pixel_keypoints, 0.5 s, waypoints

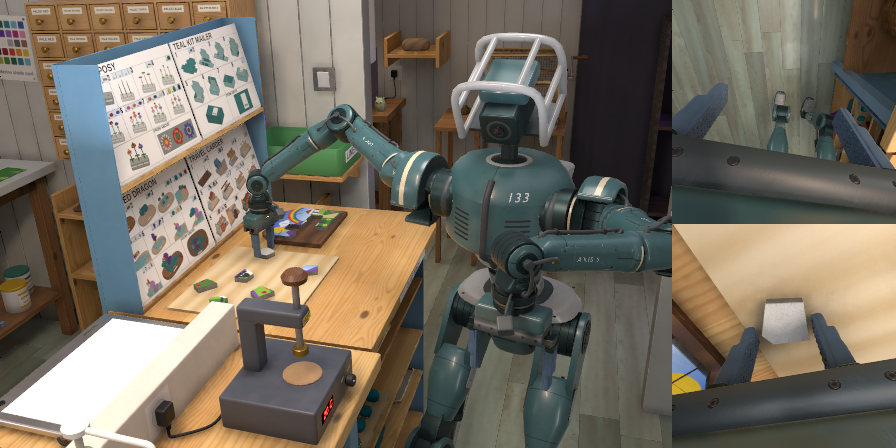R -212 73 2049, 5 92 39, -51 36 -78, 56. L 283 237 1132, 5 92 39, -82 -18 54, 110. Base. Camera 886, -5 -92 -39

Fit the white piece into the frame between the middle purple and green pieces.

R424479500433529497422541503 B500500500
